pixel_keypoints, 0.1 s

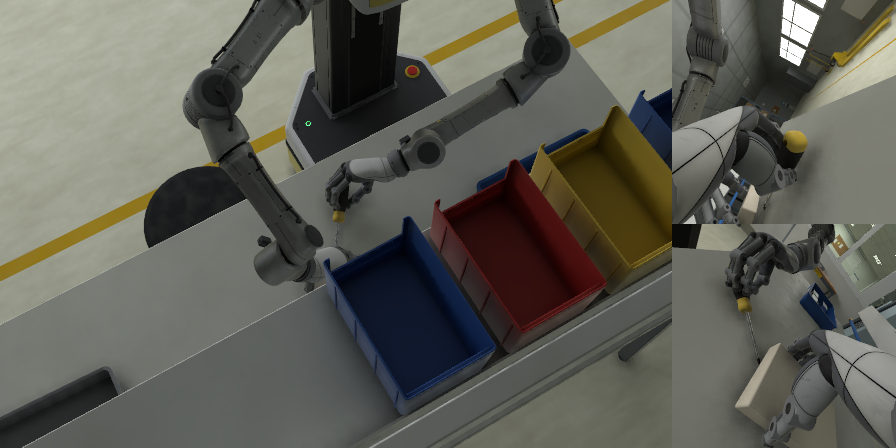R -8 124 1949, 11 54 84, 87 -46 19, 104, tips 9 -10 133, 25 113 133, 7 112 135, -11 112 131. L 11 -55 2036, -46 72 52, 87 24 44, 24, tips 15 -30 134, 24 -70 136, 6 -70 135, -11 -65 131. Camera 1878, -1 -39 -92

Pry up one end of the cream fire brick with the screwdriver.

R489540499473599500518563499t498532503i500487503m500487501r500492501 L529414496509475495497471498t502470489i499520493m499510496
